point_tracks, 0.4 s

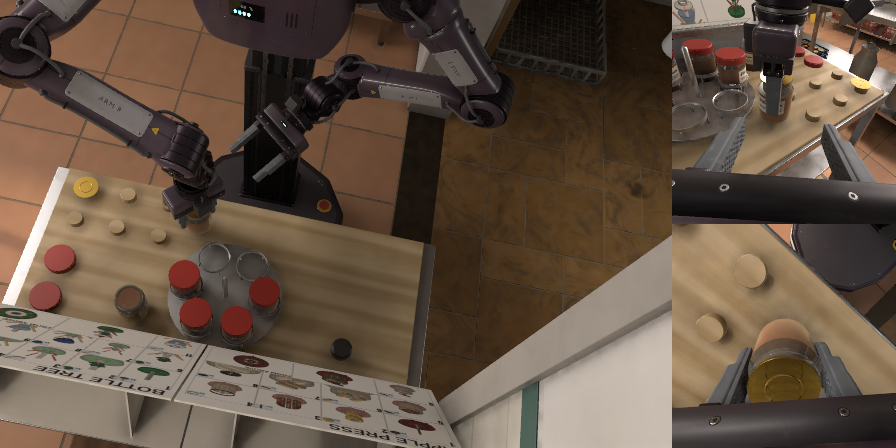R -287 -20 1391, -13 42 90, 81 -47 34, 57. L -183 -128 1392, -76 65 -4, -64 -73 25, 72. Base. Camera 2227, 13 -42 -90
0: (192.1, 186.0, 1.283)
1: (179.0, 222.2, 1.378)
2: (211.9, 204.8, 1.404)
10: (290.4, 123.1, 1.396)
11: (232.7, 145.2, 1.403)
12: (259.7, 176.7, 1.380)
base: (0.000, 0.000, 0.000)

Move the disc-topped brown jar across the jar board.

0: (202.0, 178.2, 1.314)
1: (191.3, 212.7, 1.411)
2: (217.9, 198.7, 1.433)
10: (290.7, 123.2, 1.396)
11: (232.9, 145.3, 1.403)
12: (260.0, 176.7, 1.380)
